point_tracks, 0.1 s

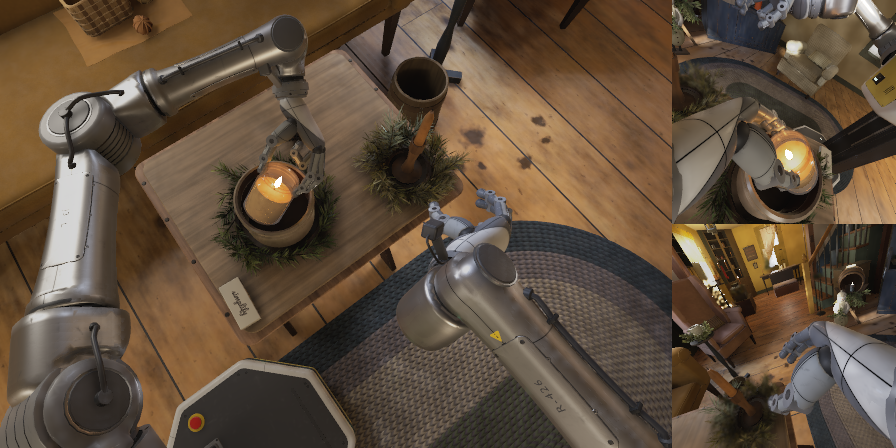R 199 -34 621, -12 -52 84, 99 -13 6, 62, tips 12 12 134, 25 89 135, 7 90 135, -11 44 71. L -101 -85 724, -51 81 29, -86 -50 -9, 59, tips 12 -10 134, 25 -86 137, 7 -85 134, -11 -47 61. Camera 1498, 2 -31 -95
0: (493.2, 244.6, 0.520)
1: (433.8, 205.4, 0.619)
2: (482.9, 198.9, 0.623)
3: (0.012, 0.012, 0.134)
4: (0.025, 0.089, 0.135)
5: (0.007, 0.090, 0.135)
6: (-0.011, 0.044, 0.071)
10: (312.6, 120.9, 0.690)
11: (262.9, 166.8, 0.721)
12: (299.7, 188.4, 0.728)
13: (0.012, -0.010, 0.134)
14: (0.025, -0.086, 0.137)
15: (0.007, -0.085, 0.134)
16: (-0.011, -0.047, 0.061)

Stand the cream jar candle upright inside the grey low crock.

0: (493.4, 244.7, 0.520)
1: (434.0, 205.5, 0.619)
2: (483.0, 199.1, 0.623)
4: (0.025, 0.089, 0.136)
6: (-0.011, 0.044, 0.070)
10: (312.0, 122.4, 0.692)
11: (266.6, 170.2, 0.726)
12: (296.2, 187.4, 0.731)
13: (0.009, -0.045, 0.128)
14: (0.024, -0.081, 0.136)
15: (0.007, -0.060, 0.125)
